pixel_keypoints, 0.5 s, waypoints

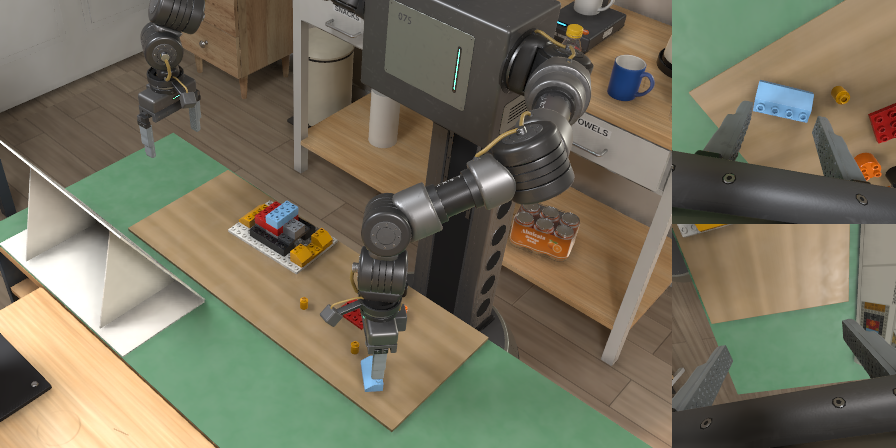R -328 -174 1665, -3 75 66, -63 50 -59, 110. L 66 227 1418, -3 75 66, -11 -66 74, 61. Base. Camera 1172, 3 -75 -66

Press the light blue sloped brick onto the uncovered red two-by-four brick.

R331293500 L542626501535669500541724500 B500500500
